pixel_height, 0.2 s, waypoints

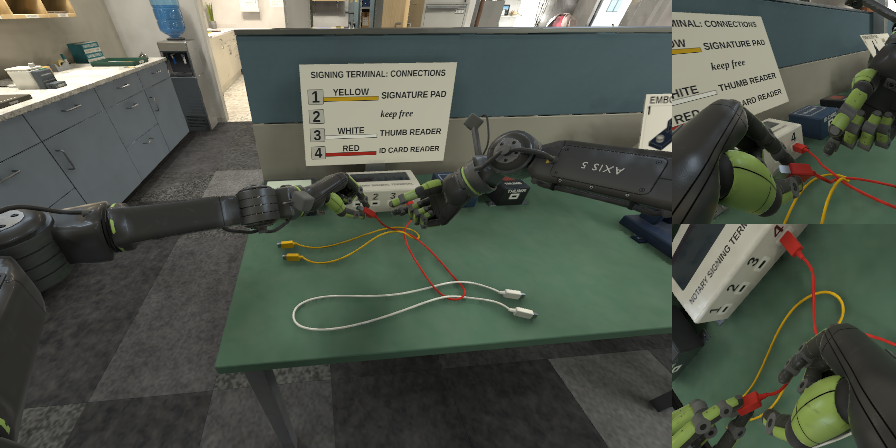R 129 325 454, -94 34 1, 30 83 47, 16, tips 15 25 124, 15 68 125, 7 44 74, -10 40 66, -21 39 59. L 56 333 461, 73 68 11, -38 52 -76, 2, tips 16 -34 124, 16 -58 126, 7 -45 65, -10 -42 58, -21 -41 53. Base. Head 5 39. Camera 451, 0 63 78, 100 0 0

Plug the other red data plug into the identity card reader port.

R397205126507489513500t500500500i500500500m500500500r500501499l500500500 L362196150500500500498t502492498i501507498m500500500r500500500l501500500 B500500500 E500500
